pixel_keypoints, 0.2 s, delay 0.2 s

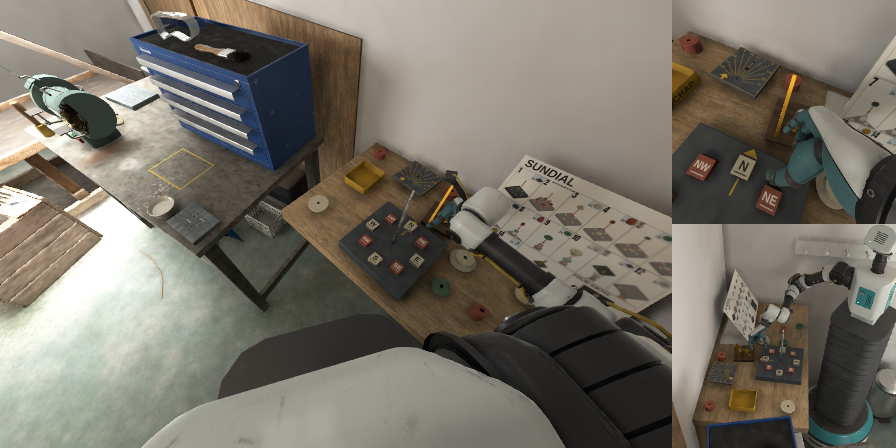R 315 -15 732, -41 41 82, 69 -45 57, 44, tips 15 6 125, 15 87 125, 6 43 74, -10 41 66, -22 39 60. Base. Camera 679, 0 -57 -82

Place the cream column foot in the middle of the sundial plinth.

R639483451597500486615497469t500500500i500500500m500500500r500500500l500500500 B500500500
